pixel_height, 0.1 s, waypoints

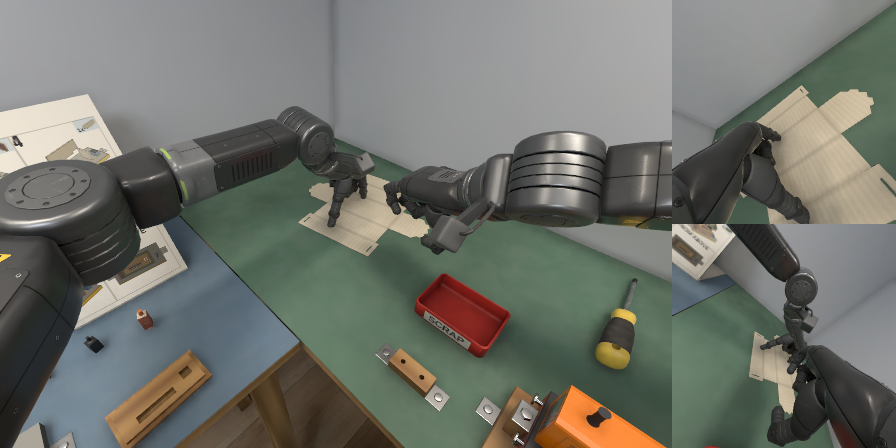R 109 315 365, -6 96 27, -56 -26 79, 33, tips 16 14 109, 16 80 110, 6 44 74, -10 40 66, -21 39 60. L 22 398 531, 0 100 0, -59 0 -81, 72, tips 15 12 123, 15 -106 124, 6 -44 74, -10 -40 67, -21 -39 60. Base. Head 4 30. Camera 410, -1 64 77, 100 1 0

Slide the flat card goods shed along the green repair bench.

R405232081496499496499t500500500i500499500m500500500r500500500l499500500 L338215012501500499499t500500500i500500500m500500500r500501499l500500500 B500500500 E499495
